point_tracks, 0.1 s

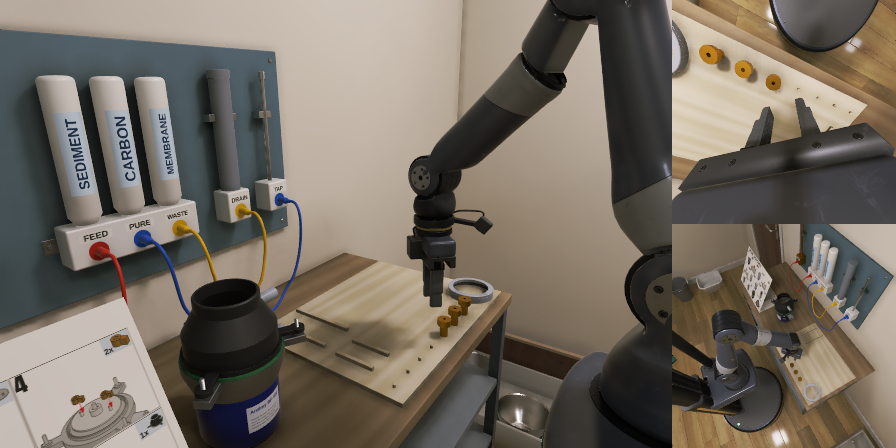R 178 131 764, 4 96 27, 5 26 -96, 34. Base. Camera 457, -4 -96 -29
0: (432.5, 231.7, 0.732)
1: (427.4, 287.7, 0.790)
2: (435.5, 300.4, 0.738)
base: (0.000, 0.000, 0.000)

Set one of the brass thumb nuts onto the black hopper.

0: (439.5, 240.4, 0.741)
1: (432.5, 294.1, 0.802)
2: (442.8, 307.6, 0.750)
